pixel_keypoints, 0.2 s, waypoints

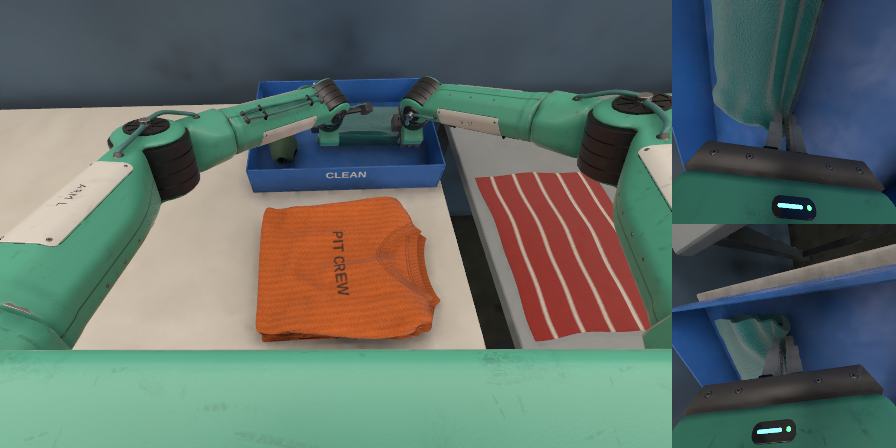R 184 -240 901, -1 12 99, 3 99 -12, 7. L -19 -237 900, -1 11 99, 3 99 -11, 7. Base. Head 0 57. Camera 666, 0 -54 -84

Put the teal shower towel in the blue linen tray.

R574346516564360513564370517 L492348515492370516492361512
